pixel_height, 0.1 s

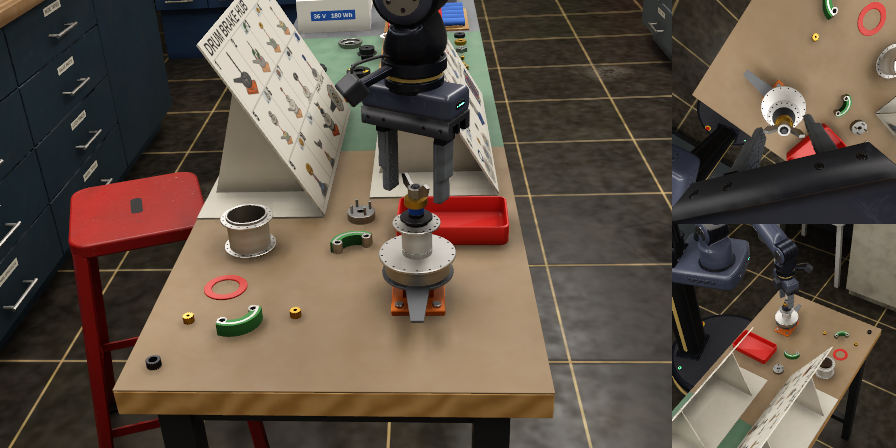R 61 421 847, -1 100 0, -80 -1 59, 57. Camera 573, -3 48 88, 100 7 0

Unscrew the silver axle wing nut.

R414184151500557500500
